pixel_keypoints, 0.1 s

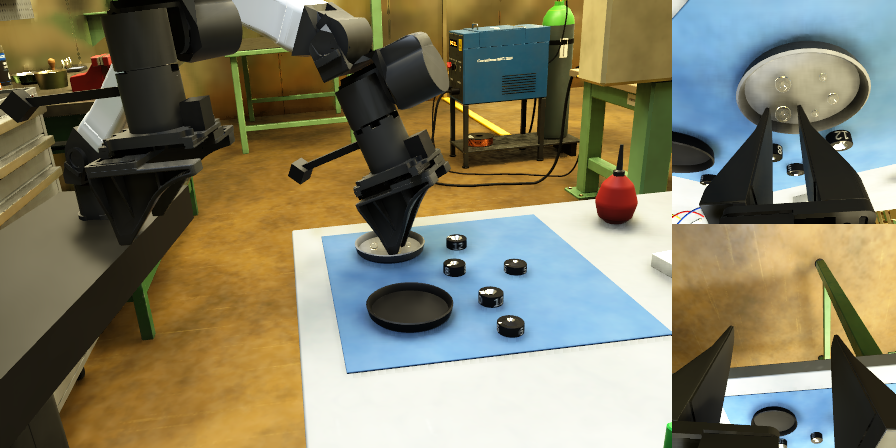R -197 -5 605, 13 93 35, 13 -37 92, 75. L 71 23 738, 42 89 15, 45 -35 82, 21. Camera 312, -7 -93 -36

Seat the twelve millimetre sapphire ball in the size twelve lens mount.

R274314500 L516394500561518498550534503
